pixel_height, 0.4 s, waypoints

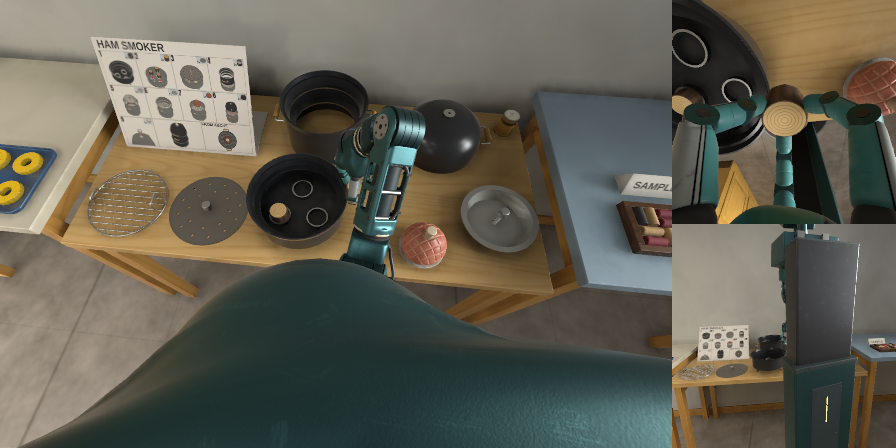R 47 600 396, 0 100 -1, 73 -1 -69, 42, tips 0 -29 152, 26 15 151, -25 15 151. Base. Camera 776, 0 89 45, 100 0 0

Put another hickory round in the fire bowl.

R319186180501485500485t500514494i481489492m519489491
